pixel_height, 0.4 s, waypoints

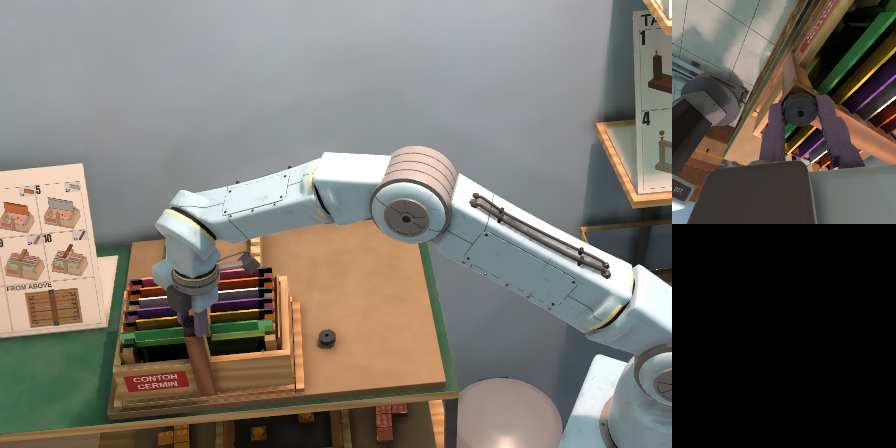R -277 1020 940, -12 99 -8, -74 -4 67, 29. Base. Camera 1218, -4 66 75, 100 7 0

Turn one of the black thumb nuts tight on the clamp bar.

R196325197500517500473 B500500500
